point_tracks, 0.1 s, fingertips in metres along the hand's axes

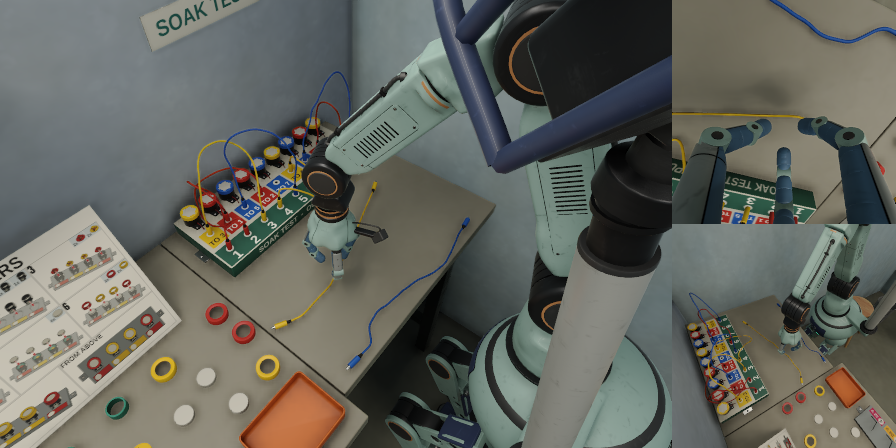R -5 73 881, 2 64 77, -76 50 -40, 36, tips 0 -25 146, 23 13 147, -23 13 147. Base. Camera 781, -3 -65 -76
0: (331.3, 220.8, 0.789)
1: (343.3, 252.1, 0.892)
2: (321.9, 267.0, 0.870)
3 thumb: (0.000, -0.025, 0.146)
4 index: (0.023, 0.013, 0.147)
5 middle: (-0.023, 0.013, 0.147)
base: (0.000, 0.000, 0.000)

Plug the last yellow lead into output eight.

0: (334.5, 193.6, 0.778)
1: (345.6, 227.3, 0.883)
2: (326.2, 243.8, 0.858)
4 index: (0.023, 0.013, 0.146)
5 middle: (-0.022, 0.013, 0.147)
